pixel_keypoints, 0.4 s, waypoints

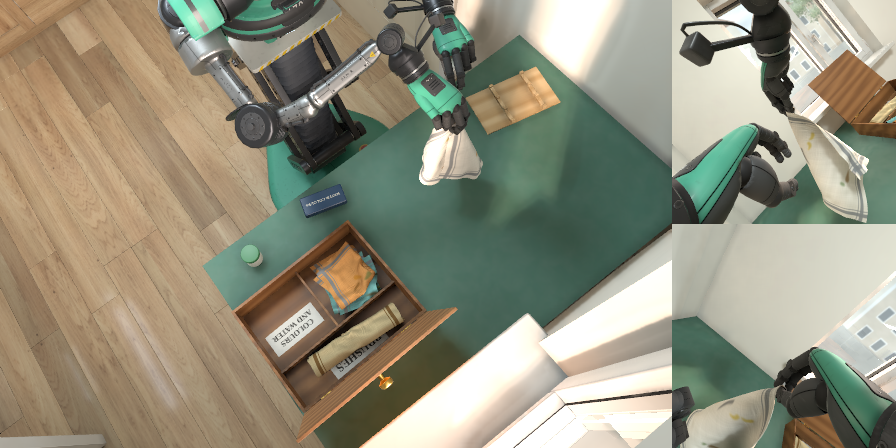R 243 -206 1160, 33 53 78, 61 52 -60, 0, tips 16 46 122, 24 56 125, 6 52 123, -10 43 56, -22 41 51. L 262 -318 1253, 29 79 54, -11 -53 84, 31, tips 15 -24 125, 23 -70 126, 6 -70 126, -10 -40 66, -21 -39 59. Base. Camera 2203, -12 -33 -93

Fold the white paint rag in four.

R605290499613348500621353500t501512495i498492497m499496497r500500500l501500500 L596223510609294504611303509t500499500i500500500m500500500l500500500
